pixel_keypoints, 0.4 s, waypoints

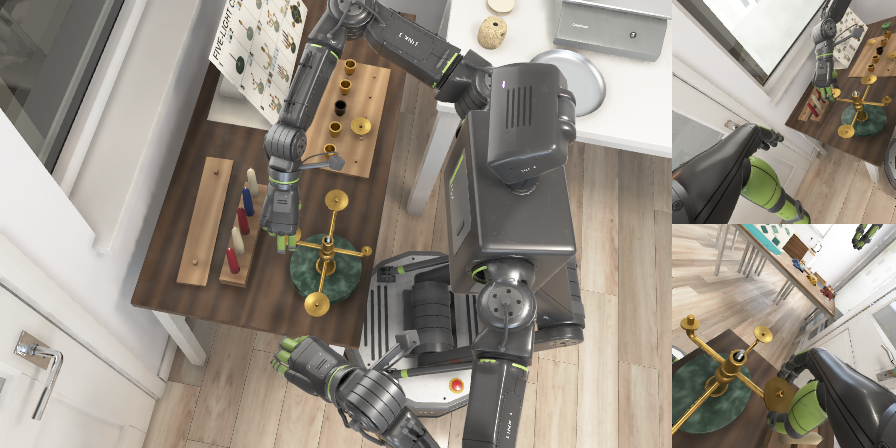R -101 20 1366, -6 42 91, -8 90 -42, 46, tips 15 14 124, 24 75 126, 6 75 126, -10 43 56, -22 42 51. L -28 236 1043, -5 40 91, 76 61 -23, 96, tips 15 12 123, 21 -106 124, 4 -106 125, -13 -107 122, -28 -104 102. Base. Camera 1448, 5 -41 -91

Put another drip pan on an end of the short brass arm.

R453466487455479490450530485t500491500i500510500m500510500r500499501l500500501 L484690500 B500500500
